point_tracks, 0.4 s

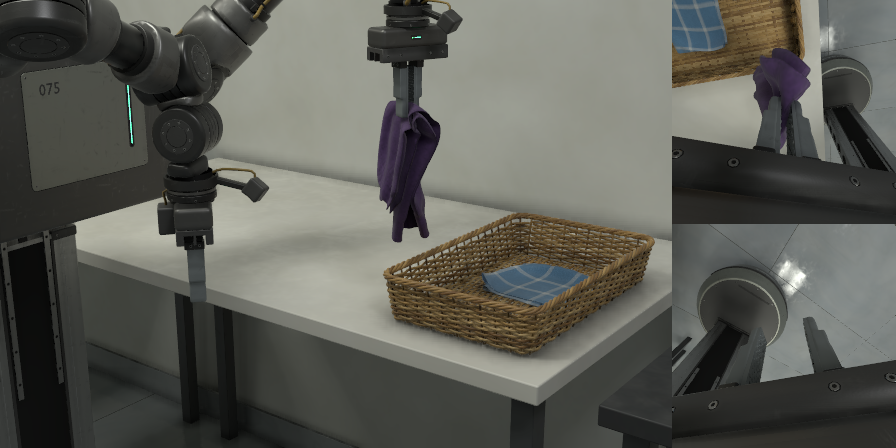R -183 82 1322, 2 96 29, 15 28 -95, 40. L 106 -171 1485, 2 96 29, -89 15 -44, 8. Base. Camera 590, -2 -96 -29
0: (191.2, 197.2, 1.288)
1: (196.1, 277.2, 1.351)
2: (197.2, 292.8, 1.294)
10: (406.7, 25.5, 1.451)
11: (398.5, 108.4, 1.479)
12: (414.5, 106.6, 1.491)
base: (0.000, 0.000, 0.000)

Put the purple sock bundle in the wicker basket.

0: (190.8, 197.2, 1.287)
1: (195.7, 277.2, 1.351)
2: (196.7, 292.8, 1.293)
10: (406.4, 25.3, 1.450)
11: (398.5, 108.3, 1.479)
12: (413.9, 106.5, 1.491)
base: (0.070, 0.000, 0.001)
